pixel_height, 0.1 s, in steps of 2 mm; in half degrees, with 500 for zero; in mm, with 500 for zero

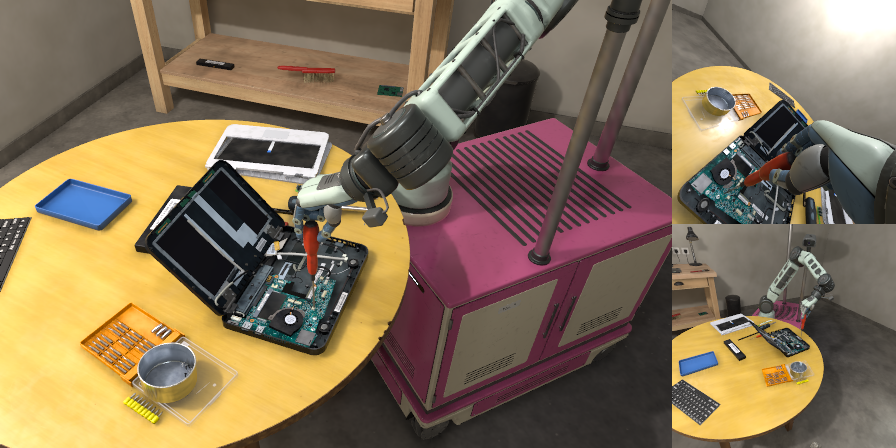R -27 555 615, -8 99 9, -95 -10 29, 3, tips 14 33 104, 16 62 108, 5 34 54, -8 32 49, -18 32 45. Camera 1523, 0 66 75, 100 0 0

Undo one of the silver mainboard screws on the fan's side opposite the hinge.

R316237479500498500497t501512495i500486498r500500500l500500500
